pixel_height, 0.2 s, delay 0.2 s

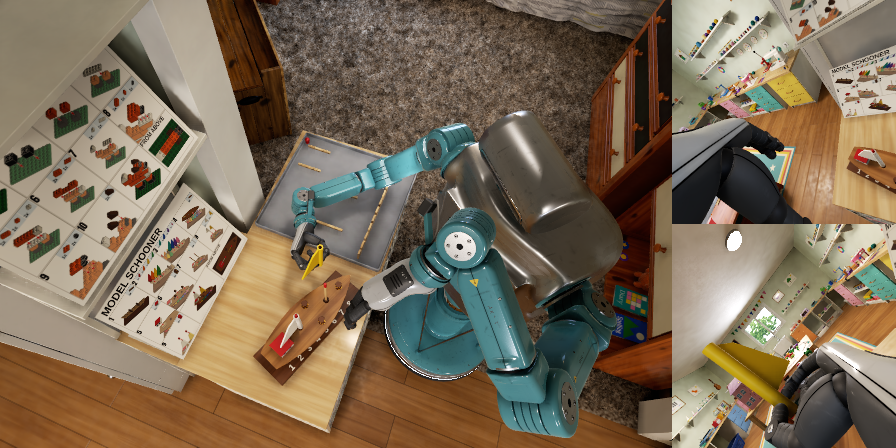R -38 1030 422, 70 -8 -71, -71 1 -70, 1, tips 18 34 106, 18 57 108, 7 44 63. L 75 702 216, 0 100 0, 90 0 44, 96, tips 15 12 123, 21 -106 124, 4 -106 125. Base. Camera 1273, 0 88 47, 100 0 0

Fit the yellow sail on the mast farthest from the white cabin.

R327282250499501498499t501511495i502488493m500500500 B500500500
